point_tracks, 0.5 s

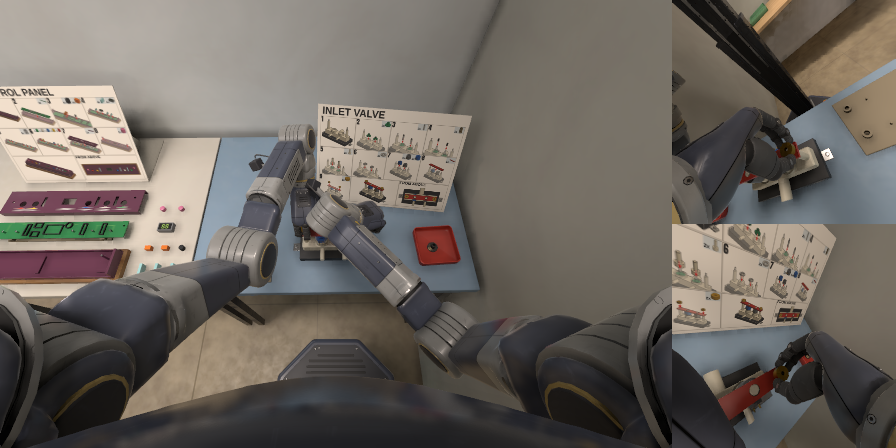R 69 9 773, 0 46 89, 81 -52 27, 15, tips 14 32 124, 24 61 125, 5 63 124, -10 42 56, -22 42 51. L -86 10 772, 1 47 88, -11 -87 47, 15, tips 16 -31 124, 25 -61 125, 6 -61 125, -10 -43 56, -22 -42 51. Base. Head 0 62. Camera 817, 0 -47 -88
0: (364.7, 202.8, 0.667)
1: (355.3, 229.8, 0.768)
2: (365.7, 222.8, 0.778)
3: (0.014, 0.032, 0.124)
4: (0.024, 0.061, 0.125)
5: (0.005, 0.063, 0.124)
6: (-0.010, 0.042, 0.056)
7: (-0.022, 0.042, 0.051)
10: (297.1, 202.9, 0.666)
11: (302.4, 221.2, 0.780)
12: (303.1, 232.8, 0.763)
13: (0.016, -0.031, 0.124)
14: (0.025, -0.061, 0.125)
15: (0.006, -0.061, 0.125)
16: (-0.010, -0.043, 0.056)
17: (-0.022, -0.042, 0.051)
base: (0.000, 0.000, 0.000)
head: (0.000, 1.081)

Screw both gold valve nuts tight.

0: (365.0, 202.8, 0.667)
1: (358.4, 234.4, 0.762)
2: (363.3, 219.3, 0.783)
3: (0.015, 0.024, 0.124)
4: (0.024, 0.070, 0.126)
5: (0.005, 0.070, 0.125)
6: (-0.010, 0.041, 0.058)
7: (-0.022, 0.041, 0.052)
10: (297.7, 203.7, 0.665)
11: (297.5, 221.4, 0.779)
12: (308.8, 233.4, 0.762)
13: (0.016, -0.023, 0.124)
14: (0.024, -0.070, 0.126)
15: (0.006, -0.069, 0.125)
16: (-0.010, -0.042, 0.058)
17: (-0.021, -0.041, 0.052)
head: (-0.003, 1.080)
